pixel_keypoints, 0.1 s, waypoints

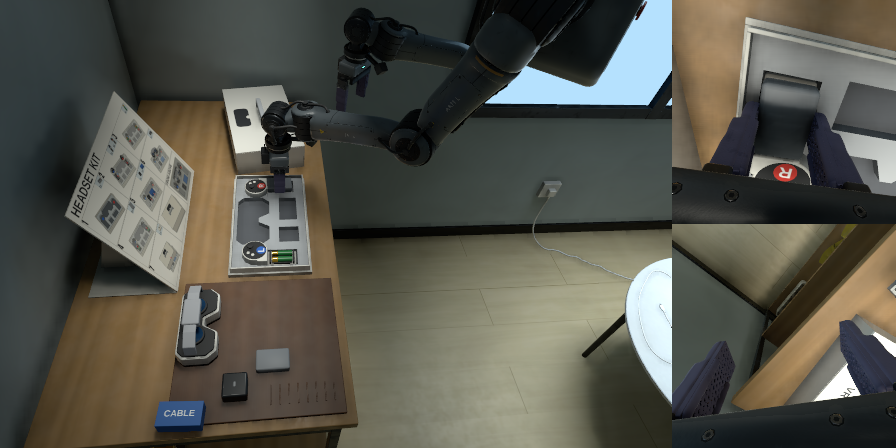R 43 -356 1263, -8 68 73, -55 58 -60, 94. L -159 -118 1244, -8 68 73, 13 73 -67, 44. Base. Camera 882, 8 -68 -73

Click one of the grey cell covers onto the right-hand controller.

R519254500 L442391508443451510442432505 B500500500
